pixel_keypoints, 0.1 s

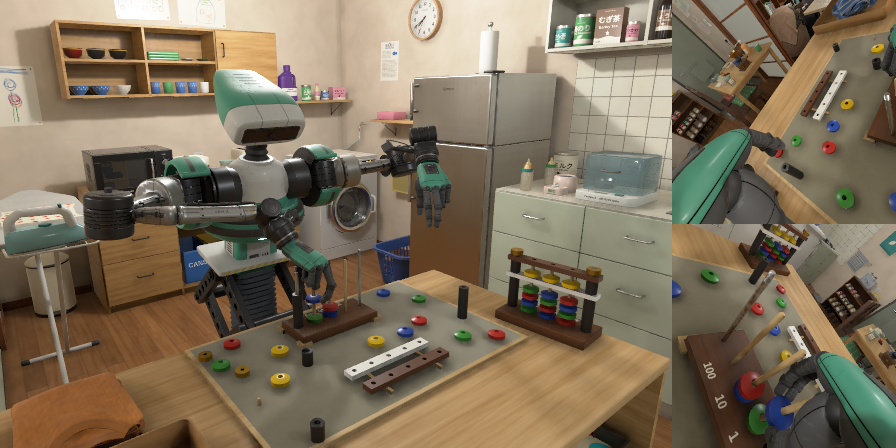R -50 167 1107, 2 98 20, 93 5 -35, 35, tips 15 21 124, 24 70 125, 6 71 126, -10 43 56, -22 42 51. L 232 -20 1220, 2 96 27, -11 -27 96, 96, tips 15 12 123, 24 -105 124, 6 -106 125, -10 -40 67, -21 -39 59. Base. Camera 557, -2 -96 -27

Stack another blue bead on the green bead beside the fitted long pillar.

R476530500465602502489607499t500497500i500502500m500502500r500499500l501499500 Lt500500500i499500500l500500500 B500500500
